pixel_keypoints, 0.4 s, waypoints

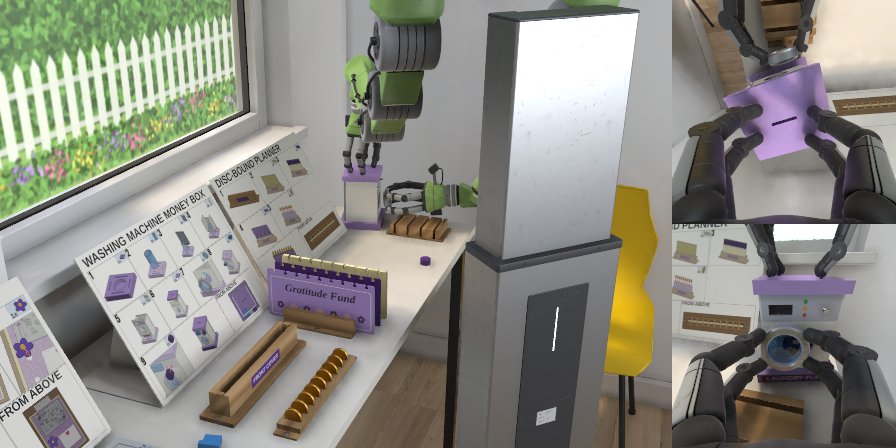R 150 -69 2101, -97 4 23, 20 -40 89, 38, tips 19 -26 145, 18 28 146, -18 29 146, -18 -27 145. L 72 -159 2102, 1 92 39, -49 34 -80, 46, tips 18 32 147, 18 -31 146, -18 -32 147, -18 33 146. Base. Camera 812, -1 -93 -38

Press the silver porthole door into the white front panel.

R597464515552468515554460509t499532484i502452474m502452474r502547475 L525356502518427500532415503i500499500m500500500r500499500 B500500500
